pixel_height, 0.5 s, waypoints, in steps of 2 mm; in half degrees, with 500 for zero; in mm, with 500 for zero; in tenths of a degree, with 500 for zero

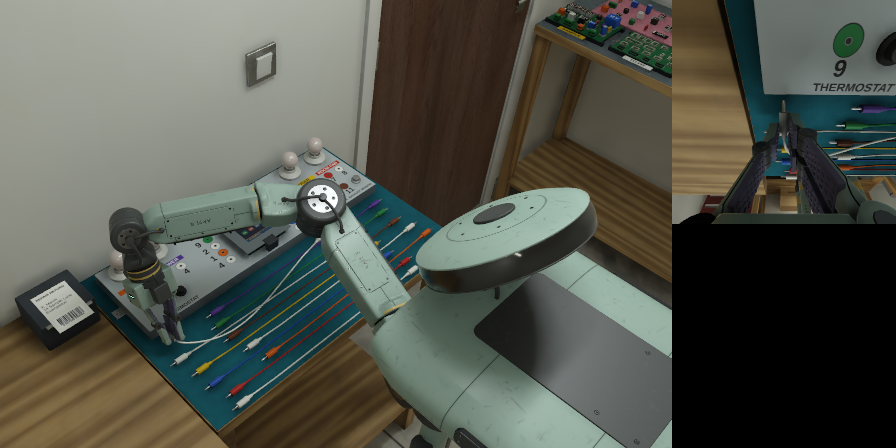R -280 1204 892, 24 94 -24, 70 0 71, 11. Base. Camera 2112, 3 70 71, 100 -5 0

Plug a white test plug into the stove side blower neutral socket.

R164325458510500511498 B500500500
